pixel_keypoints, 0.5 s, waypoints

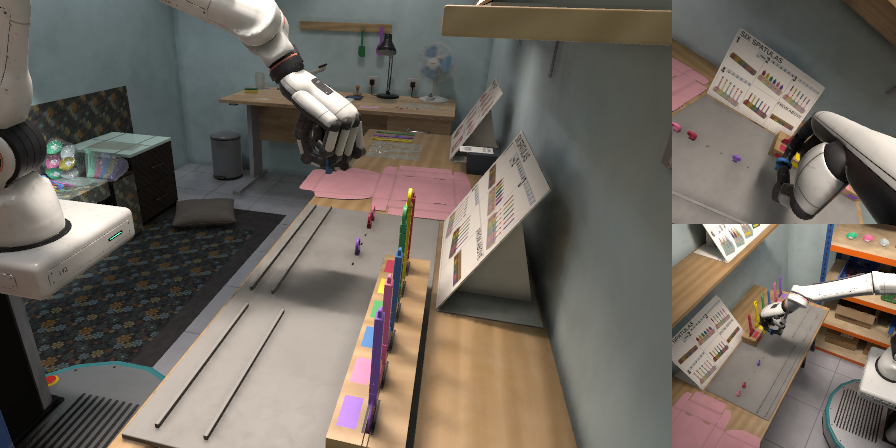R -15 -103 914, -6 88 47, 95 20 -25, 0, tips 24 53 154, 26 78 157, 10 64 89, -14 61 79, -31 59 72. Base. Camera 1315, 3 -91 -42

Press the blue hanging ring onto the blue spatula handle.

R515309253497419279508424278t500507497i502491495m500500500r500500500l501500500 B500500500
